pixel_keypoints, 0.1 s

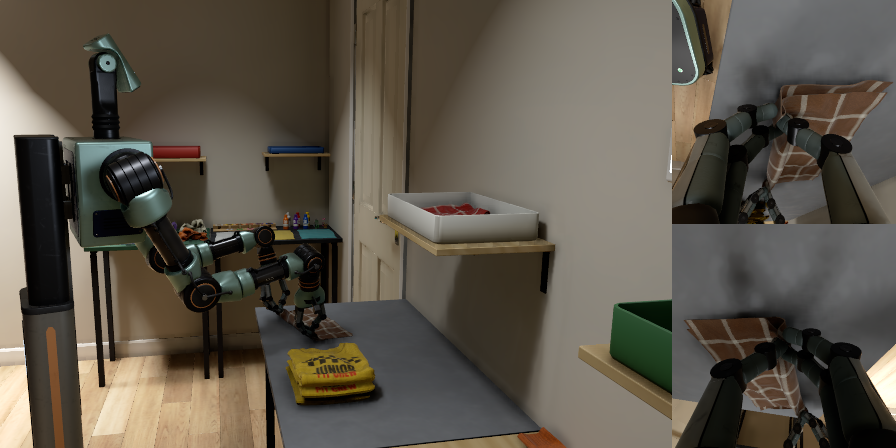R -75 306 1738, 0 89 46, -93 17 -33, 0, tips 0 -5 145, 12 7 145, -12 3 147. L -182 269 1933, 24 97 2, 80 -21 56, 0, tips 0 1 145, 12 -14 144, -12 -6 148. Base. Camera 1413, 1 -98 -18

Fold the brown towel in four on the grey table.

R469609496474658498467661498t500523485i500484492m500479488 L429574498443626498438628498t500478486i500509497m500526487 B500500500
